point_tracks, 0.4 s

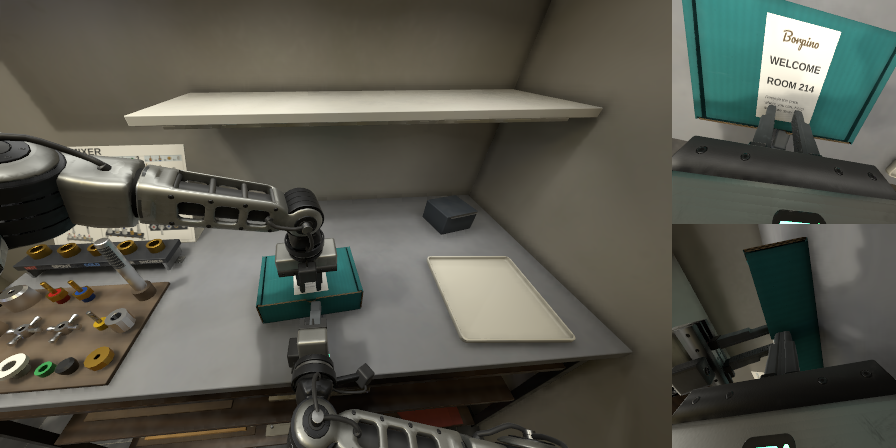R -43 180 478, -6 -44 90, 3 90 44, 0. L -57 135 494, -1 74 68, 99 -9 11, 24. Base. Head -8 38. Camera 1292, 0 -79 -62
0: (313.5, 364.1, 0.370)
1: (314.7, 304.0, 0.473)
2: (315.3, 310.9, 0.482)
10: (304.9, 248.2, 0.413)
11: (319.3, 282.9, 0.497)
12: (299.4, 285.3, 0.492)
base: (0.000, 0.000, 0.000)
head: (-0.140, 0.664)

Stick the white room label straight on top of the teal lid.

0: (313.3, 362.9, 0.372)
1: (314.5, 303.3, 0.475)
2: (315.2, 310.2, 0.483)
10: (304.7, 248.2, 0.412)
11: (319.3, 283.4, 0.495)
12: (299.2, 285.9, 0.490)
